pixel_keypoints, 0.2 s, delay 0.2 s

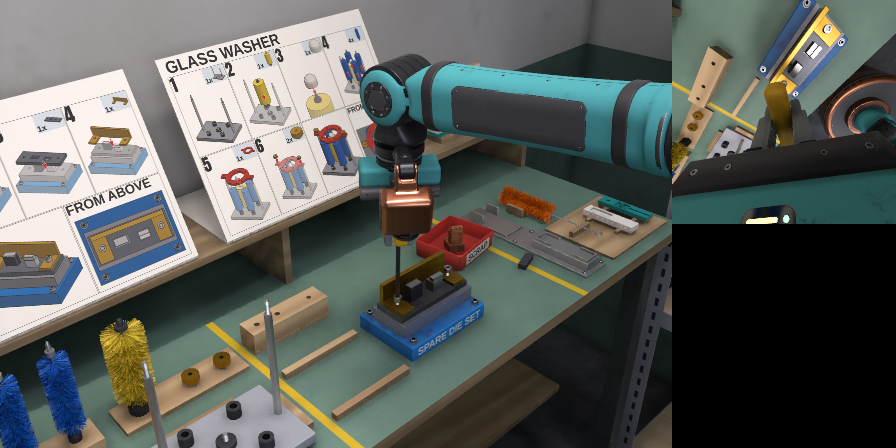R 92 17 1080, 4 87 50, 100 -5 1, 19. Camera 749, -4 -87 -50

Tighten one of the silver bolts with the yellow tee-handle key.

R561408500554516503568518498
